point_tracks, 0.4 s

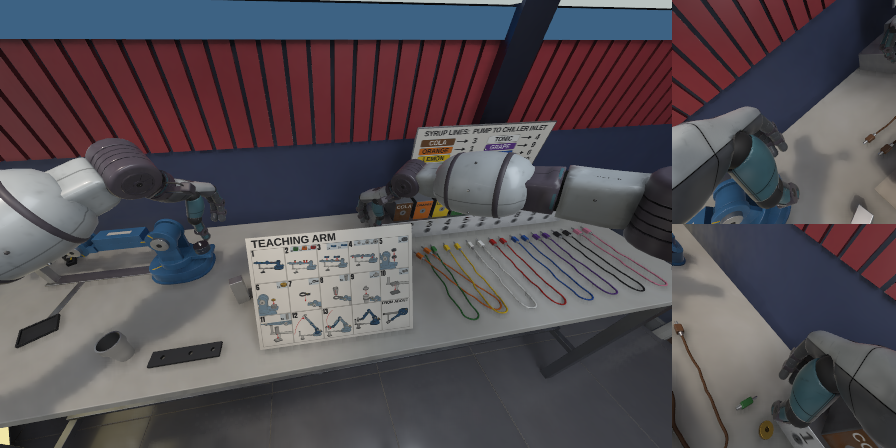R 124 -7 824, 0 77 64, -57 -52 64, 39, tips 22 28 153, 30 87 155, 6 89 154. L -349 1 632, 1 77 63, -5 63 -77, 59, tips 22 -18 153, 30 -97 155, 6 -97 155. Base. Head 3 39. Camera 1482, 0 -78 -63
0: (372.0, 193.0, 0.748)
1: (374.2, 225.2, 0.805)
2: (363.5, 216.9, 0.843)
3: (0.022, 0.028, 0.153)
4: (0.030, 0.087, 0.155)
5: (0.006, 0.089, 0.154)
10: (194.1, 185.9, 0.556)
11: (204.3, 232.5, 0.602)
12: (217.6, 214.9, 0.663)
13: (0.022, -0.018, 0.153)
14: (0.030, -0.097, 0.155)
15: (0.006, -0.097, 0.155)
base: (0.000, 0.000, 0.000)
head: (0.053, 0.681)

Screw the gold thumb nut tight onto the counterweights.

0: (382.6, 207.4, 0.766)
1: (385.5, 237.3, 0.826)
2: (371.3, 230.3, 0.857)
3: (0.022, 0.027, 0.153)
4: (0.030, 0.090, 0.154)
10: (194.2, 186.0, 0.557)
11: (204.3, 232.6, 0.602)
12: (217.7, 215.0, 0.663)
14: (0.029, -0.097, 0.155)
15: (0.006, -0.097, 0.154)
